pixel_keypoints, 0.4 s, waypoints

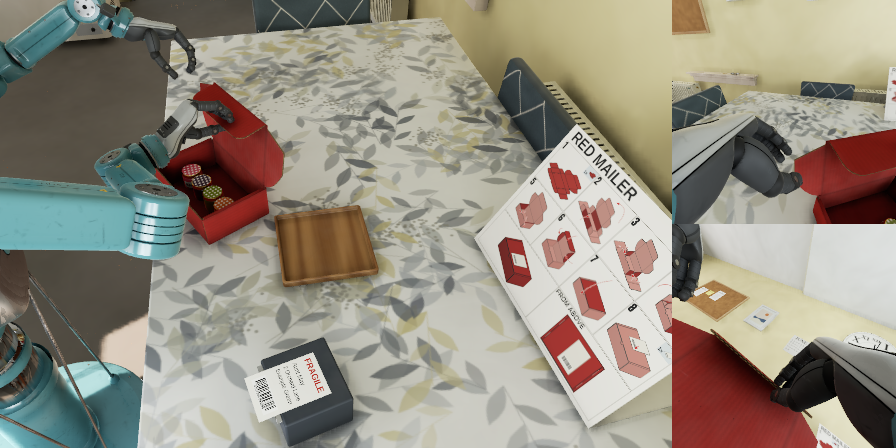R -229 -205 1076, 69 -8 72, 35 -83 -44, 7, tips 14 37 125, 19 58 126, 1 60 127. L -343 -344 1194, 46 86 23, -70 51 -49, 27, tips 15 -25 124, 21 -68 125, 4 -68 125. Base. Camera 831, -1 -70 -71

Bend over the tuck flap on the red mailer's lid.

R334359520383381523390355519t501490498i501511499m500508497 L317192501336275499357261502t500500500i500500500m500500500 B500500500
